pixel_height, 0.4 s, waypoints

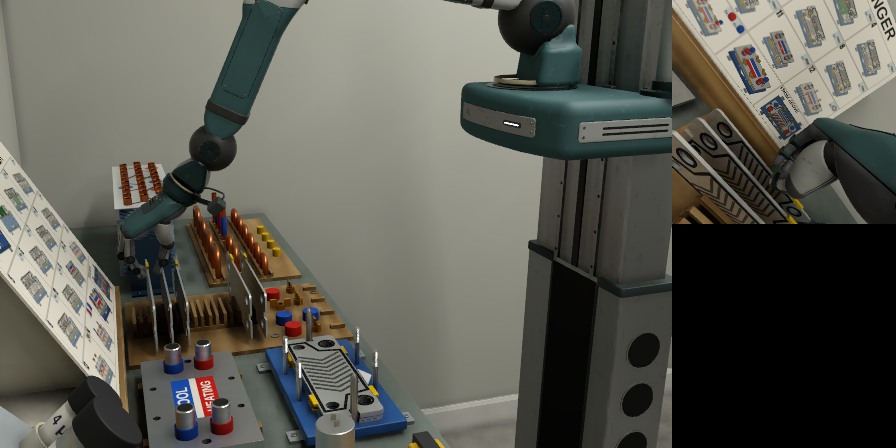R -314 418 1166, -6 97 22, -95 1 -30, 11, tips 15 34 124, 21 60 126, 4 59 125. Base. Camera 526, 0 28 96, 100 0 0

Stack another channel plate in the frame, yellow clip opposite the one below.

R148279089499501501499t500501500i500500499m500499500
